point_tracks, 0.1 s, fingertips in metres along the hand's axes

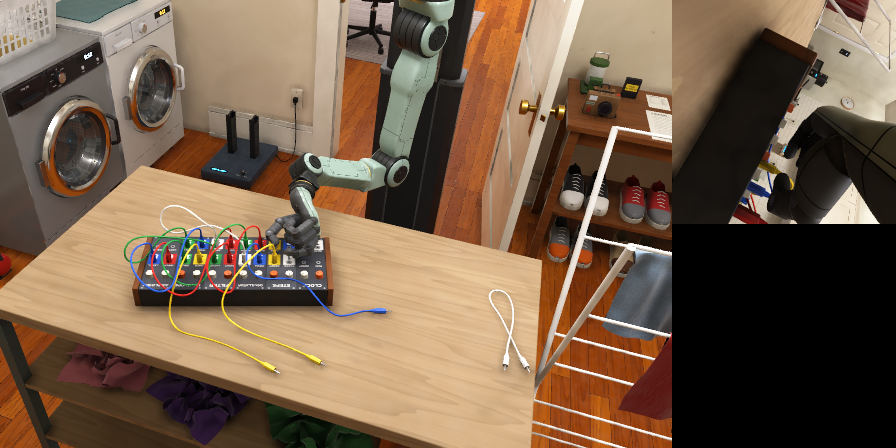R -136 59 1405, -66 59 -47, 75 44 -50, 13, tips 22 34 128, 23 79 130, 8 52 89, -14 48 80. Base. Camera 993, 6 -79 -60
0: (311.6, 218.3, 1.461)
1: (272.3, 244.8, 1.413)
2: (282.1, 251.2, 1.396)
3 thumb: (0.022, 0.034, 0.128)
4 index: (0.023, 0.079, 0.130)
5 middle: (0.008, 0.052, 0.089)
6 ring: (-0.014, 0.048, 0.080)
base: (0.000, 0.000, 0.000)

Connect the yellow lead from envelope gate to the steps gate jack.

0: (316.0, 204.7, 1.432)
1: (276.2, 232.0, 1.385)
2: (286.1, 237.9, 1.368)
5 middle: (0.007, 0.052, 0.089)
